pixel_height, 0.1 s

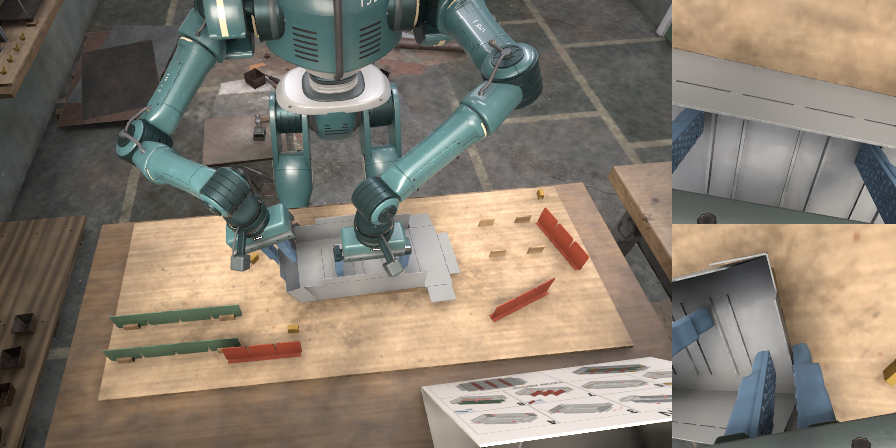R -113 739 487, 34 94 4, -93 34 -12, 15. L 50 786 483, 0 100 -1, -99 0 -12, 110. Base. Camera 833, -2 80 61, 100 2 0

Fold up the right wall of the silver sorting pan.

R292258085498500517499 L371274025501500501501 B500500500
